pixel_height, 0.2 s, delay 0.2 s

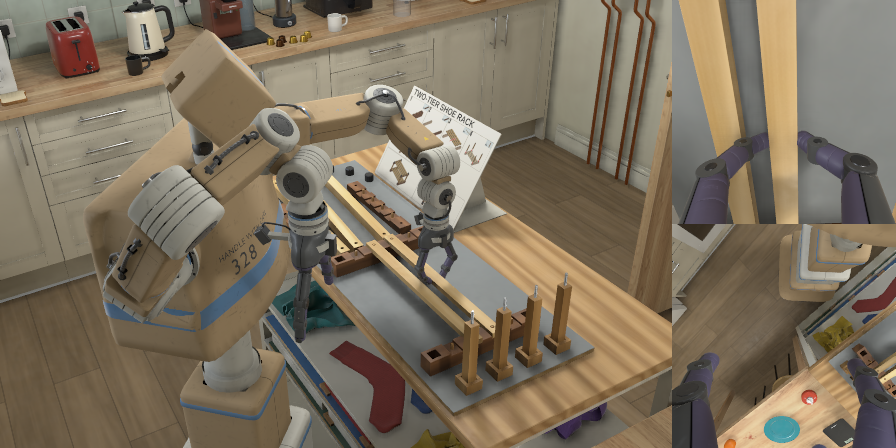R -71 752 967, 0 100 0, 29 0 96, 126, tips 0 -74 146, 0 74 147. L 188 1100 1504, 1 100 -2, 88 0 47, 22, tips 0 19 145, 0 -20 146. Base. Camera 1161, -3 53 85, 100 5 0

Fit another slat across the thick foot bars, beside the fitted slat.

R314303409i500500500 L435276060500500500516t500509500i500491501 B500500500
